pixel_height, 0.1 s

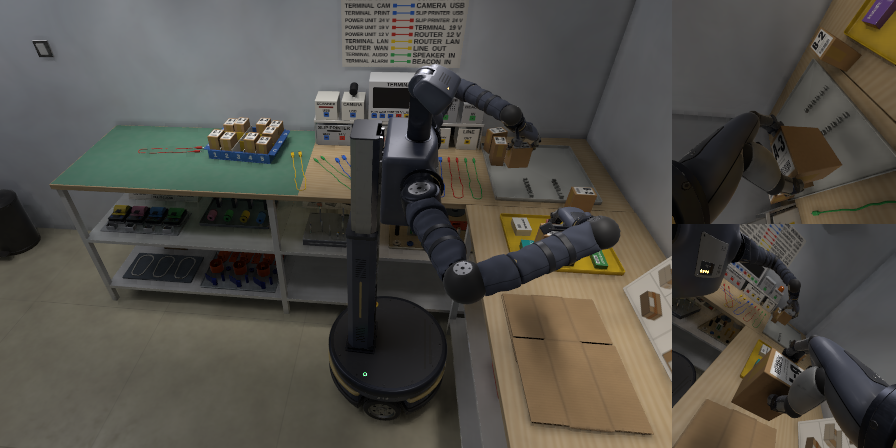R 566 774 902, 5 94 34, 14 -34 93, 51, tips 15 13 124, 24 79 125, 7 79 125, -10 43 56, -22 41 51. L 706 870 1555, -1 87 50, -100 0 -1, 73, tips 15 -2 125, 24 -90 126, 7 -90 125, -10 -42 56, -22 -42 51. Base. Camera 1091, -2 62 78, 100 3 0

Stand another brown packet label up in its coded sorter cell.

R555235317500500500485t501526495i499488498m500489497r500500500l500500500 L520146222500500500485t501473499i499514500m500513499r500500500l500500500 B500500545
